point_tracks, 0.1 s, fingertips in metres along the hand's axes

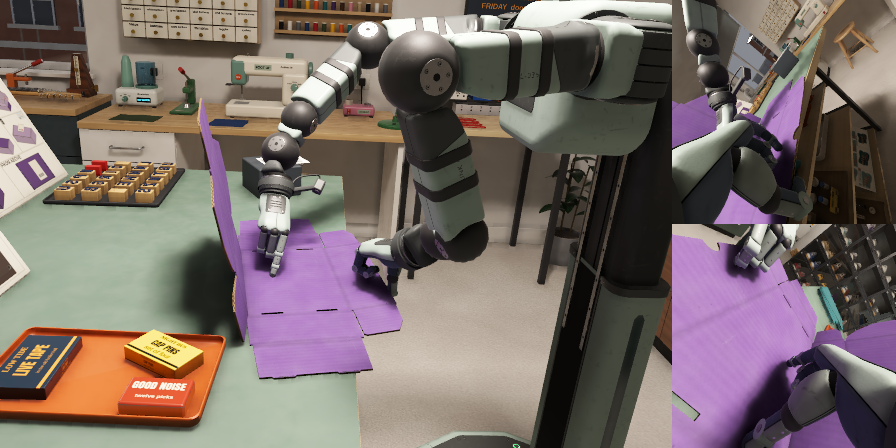R -112 65 1023, -20 93 32, 13 35 -93, 64, tips 11 -14 102, 12 89 104, 5 37 62, -8 34 56. L 60 101 976, -25 80 54, 63 56 -54, 26, tips 15 -12 91, 13 -65 91, 5 -37 63, -8 -34 56. Base. Camera 442, 5 -93 -36
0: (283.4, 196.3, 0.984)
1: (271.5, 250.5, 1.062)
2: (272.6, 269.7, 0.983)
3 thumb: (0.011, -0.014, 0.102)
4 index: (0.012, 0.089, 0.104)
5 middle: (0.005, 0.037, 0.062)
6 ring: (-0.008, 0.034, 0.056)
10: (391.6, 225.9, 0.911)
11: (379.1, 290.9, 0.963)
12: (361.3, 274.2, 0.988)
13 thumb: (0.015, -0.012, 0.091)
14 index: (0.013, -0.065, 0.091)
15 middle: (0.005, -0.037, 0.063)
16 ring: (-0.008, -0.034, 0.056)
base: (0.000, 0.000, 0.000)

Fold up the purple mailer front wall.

0: (283.6, 200.4, 0.990)
1: (272.5, 256.0, 1.060)
2: (273.5, 271.6, 0.995)
3 thumb: (0.014, -0.007, 0.105)
4 index: (0.013, 0.090, 0.104)
5 middle: (0.005, 0.037, 0.063)
10: (391.1, 214.4, 0.906)
11: (376.8, 280.7, 0.956)
12: (359.2, 264.5, 0.981)
13 thumb: (0.014, -0.013, 0.090)
